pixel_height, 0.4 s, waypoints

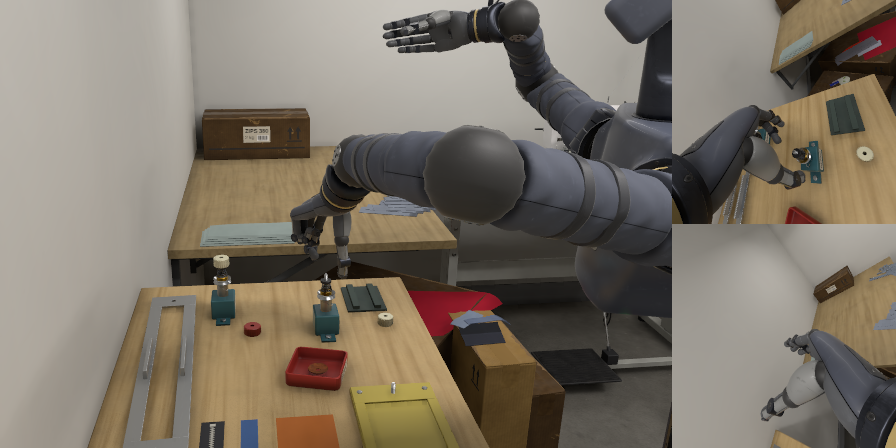R 118 84 1347, -96 17 -20, -20 4 98, 96, tips 15 -12 123, 21 106 124, 4 106 125, -13 107 122, -28 104 102. L -11 421 1023, -3 100 4, 51 5 -86, 65, tips 18 -2 125, 19 -97 125, 4 -67 118, -10 -40 66, -21 -39 60. Base. Camera 545, 0 33 94, 100 -1 0

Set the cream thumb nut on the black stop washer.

L325259125500500500531t496514498i505491499m501461507r500500500l500500500 B500500500
